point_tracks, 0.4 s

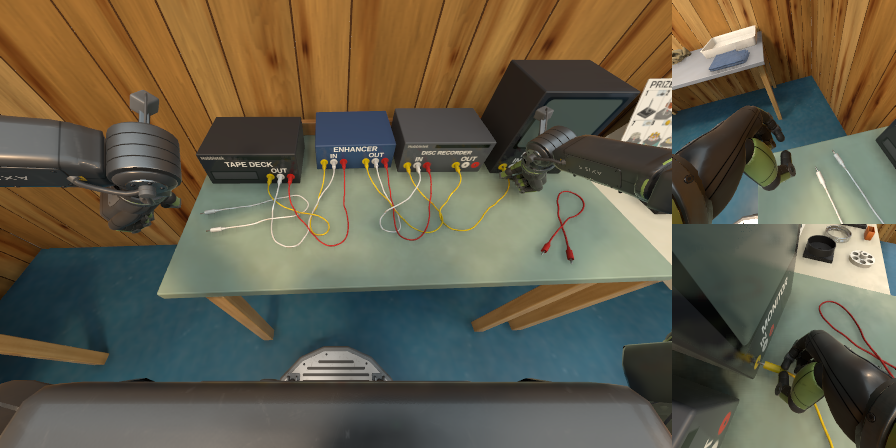R 512 -135 705, -23 13 96, 96 17 20, 0, tips 17 37 107, 19 53 108, 7 44 65, -10 43 57, -22 41 52. L -338 -30 451, -7 22 97, 98 -15 11, 7, tips 17 -31 106, 18 -63 108, 6 -44 74, -10 -40 66, -22 -39 60. Base. Head 0 54. Camera 1327, 0 -59 -81
0: (548.7, 163.4, 0.590)
1: (501.9, 177.8, 0.703)
2: (507.3, 179.1, 0.707)
3: (0.017, 0.037, 0.107)
4: (0.019, 0.053, 0.108)
5: (0.007, 0.044, 0.065)
6: (-0.010, 0.043, 0.057)
7: (-0.022, 0.041, 0.052)
10: (104.8, 183.6, 0.335)
11: (167.3, 206.4, 0.453)
12: (152.4, 208.4, 0.450)
13: (0.017, -0.031, 0.106)
14: (0.018, -0.063, 0.108)
15: (0.006, -0.044, 0.074)
16: (-0.010, -0.040, 0.066)
17: (-0.022, -0.039, 0.060)
base: (0.000, 0.000, 0.000)
head: (0.001, 0.941)

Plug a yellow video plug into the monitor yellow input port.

0: (548.8, 162.3, 0.587)
1: (502.1, 175.1, 0.702)
2: (507.5, 176.5, 0.706)
3: (0.018, 0.046, 0.102)
4: (0.020, 0.045, 0.103)
5: (0.007, 0.045, 0.063)
7: (-0.022, 0.042, 0.051)
10: (104.8, 183.5, 0.335)
11: (167.2, 206.4, 0.453)
12: (152.5, 208.4, 0.450)
13: (0.017, -0.032, 0.106)
14: (0.018, -0.063, 0.107)
head: (-0.001, 0.941)
